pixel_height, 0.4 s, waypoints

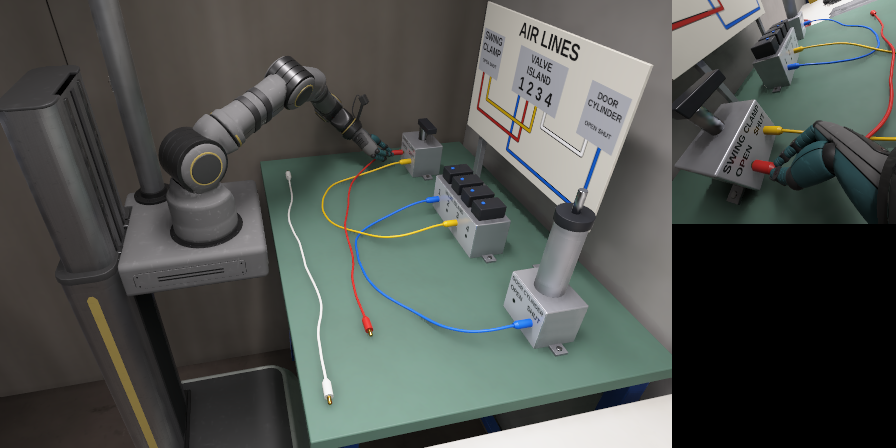R 153 609 1221, 79 47 40, 19 43 -88, 0, tips 11 32 104, 14 46 106, 5 36 59. Base. Camera 655, 0 58 82, 100 0 0

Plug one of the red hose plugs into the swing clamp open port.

R392151046500500500501t502506498i501492497m500501501 B500500500
